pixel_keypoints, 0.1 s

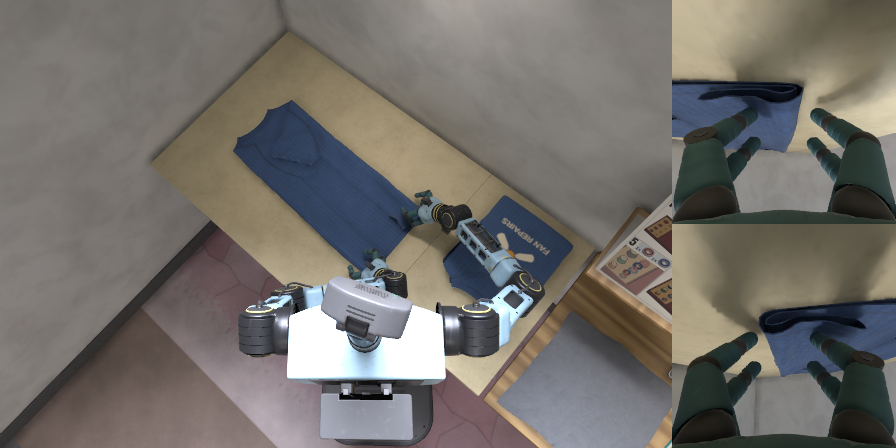R 254 -56 1764, -44 -17 88, -70 68 -23, 53, tips 19 -35 131, 19 35 131, -19 35 131, -19 -35 131. L 83 127 1718, -39 -22 89, -69 71 -13, 54, tips 19 35 131, 19 -35 131, -19 -35 131, -19 35 131. Base. Camera 1700, -9 -33 -94

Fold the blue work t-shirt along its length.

R597481506583461506568486505t500500500i500500500m500500500r500500500 L542575506516572505534545506t500501500i500500500m500499500r500500500 B500500500
